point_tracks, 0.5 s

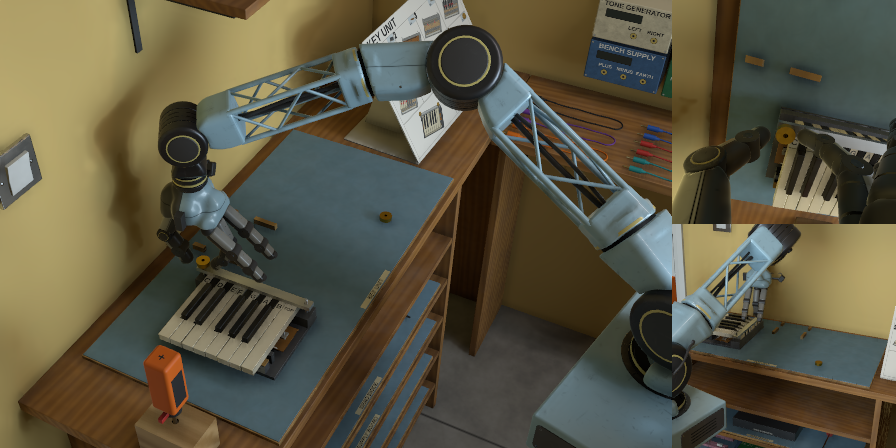R -248 60 1637, 0 74 67, 96 18 -20, 34, tips 0 -29 176, 30 124 157, 0 28 178, -30 125 157. Camera 1223, 0 -75 -67
0: (193.1, 206.1, 1.557)
1: (186.5, 252.7, 1.642)
2: (213.9, 258.3, 1.631)
3: (0.000, -0.029, 0.176)
4: (0.030, 0.124, 0.157)
5: (0.000, 0.028, 0.178)
6: (-0.030, 0.125, 0.157)

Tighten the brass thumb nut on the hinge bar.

0: (193.4, 206.5, 1.557)
1: (193.7, 254.0, 1.641)
2: (207.4, 257.7, 1.633)
3: (0.000, -0.021, 0.176)
4: (0.030, 0.125, 0.157)
5: (0.000, 0.021, 0.178)
6: (-0.030, 0.124, 0.157)
